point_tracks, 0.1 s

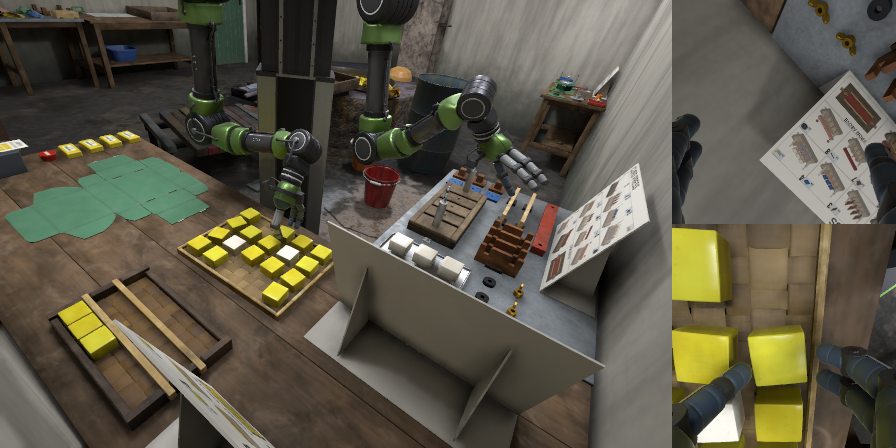R -139 14 938, -11 80 59, 46 -48 74, 51, tips 0 -35 145, 12 33 147, -12 33 147. L 440 -87 778, 54 84 -9, 13 3 99, 126, tips 0 75 145, 12 -74 147, -12 -74 147. Base. Camera 622, 11 -80 -58
0: (287.0, 191.6, 0.868)
1: (278.7, 234.1, 0.912)
2: (293.0, 221.8, 0.965)
3: (0.000, -0.035, 0.145)
4: (0.012, 0.033, 0.147)
5: (-0.012, 0.033, 0.147)
10: (492.1, 144.5, 0.789)
11: (509.4, 190.0, 0.851)
12: (536.4, 181.4, 0.706)
13: (0.000, 0.075, 0.145)
14: (0.012, -0.074, 0.147)
15: (-0.012, -0.074, 0.147)
base: (0.000, 0.000, 0.000)

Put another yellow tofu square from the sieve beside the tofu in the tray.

0: (287.1, 192.6, 0.870)
1: (278.8, 235.1, 0.914)
2: (293.2, 222.7, 0.967)
4: (0.012, 0.034, 0.147)
10: (492.0, 144.5, 0.789)
11: (509.4, 190.0, 0.851)
12: (536.3, 181.3, 0.706)
